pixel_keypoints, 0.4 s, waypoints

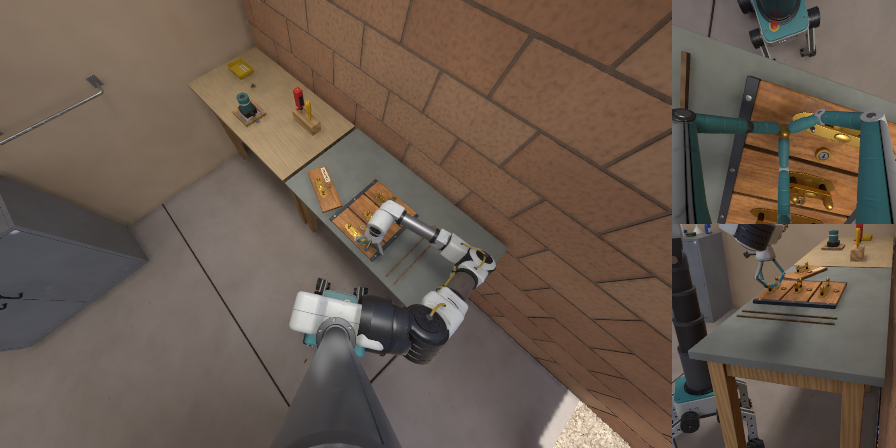R 169 101 1132, 0 36 93, -52 -80 31, 12, tips 0 -12 166, 11 6 166, -11 6 167. Base. Camera 1125, 0 -36 -93

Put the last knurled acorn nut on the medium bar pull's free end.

R529510498527523500524520496t500504498i493496496m506496496 B500500500
